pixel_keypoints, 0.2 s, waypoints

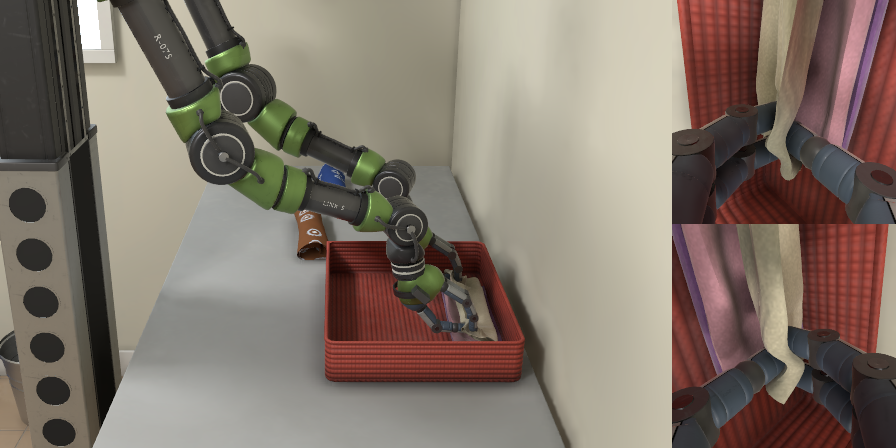R 236 182 1523, 76 62 23, 66 -70 -29, 0, tips 0 -7 146, 12 5 147, -12 7 147. L 237 105 1719, 75 62 23, -66 69 29, 0, tips 0 5 145, 12 -7 148, -12 -7 147. Base. Camera 1587, 0 -93 -37

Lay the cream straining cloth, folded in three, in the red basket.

R583584498626653499635639498t500505496i500497497m500497497 L574517499613578499619568499t500496496i500504496m500504497 B500500500
